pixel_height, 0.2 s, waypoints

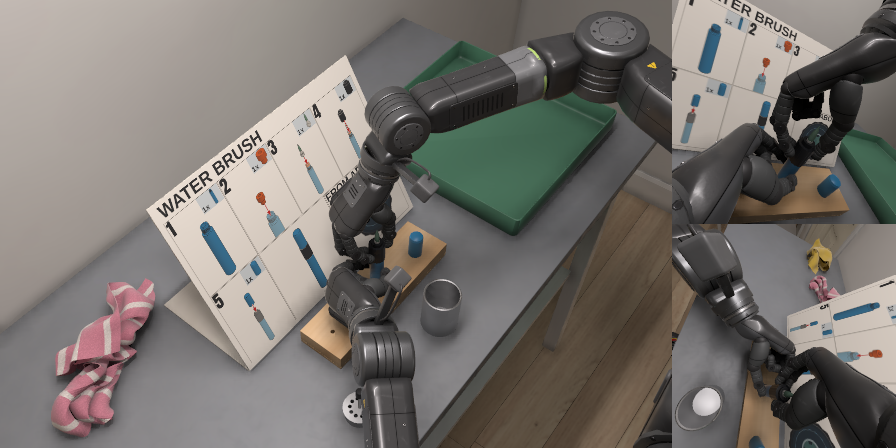R 40 882 698, 30 95 8, -87 31 -38, 19, tips 15 29 124, 24 63 125, 6 64 125, -10 41 57, -22 41 52. L 38 931 693, 43 50 75, 87 0 -50, 8, tips 16 -30 124, 16 -61 126, 6 -45 63, -10 -43 56, -22 -42 51. Camera 1008, -2 76 65, 100 2 0

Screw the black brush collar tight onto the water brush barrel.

R375246126500559500485t503517495i498490497m500492497r500500500l500500499 L373269078500500500492t503481494i503521492m500500500r500500500l500500500
